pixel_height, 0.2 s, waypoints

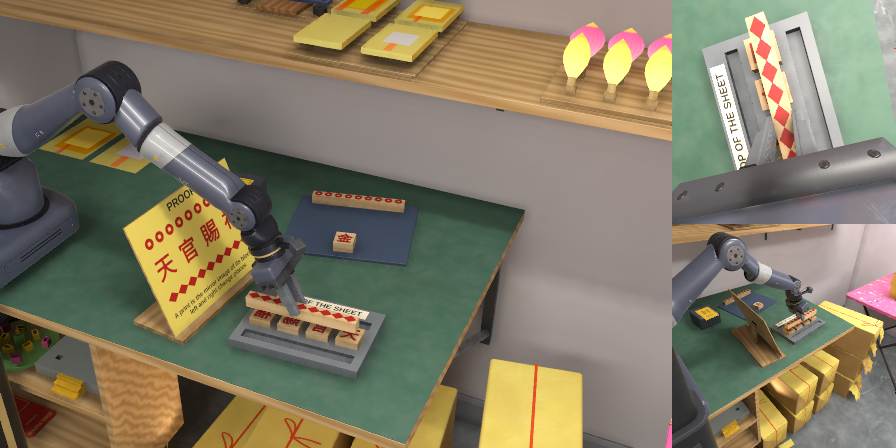R -77 1022 1269, 38 91 -15, -35 0 -94, 21. Base. Camera 1109, 0 55 84, 100 0 0

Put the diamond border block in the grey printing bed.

R290316088500500500491 B500500500
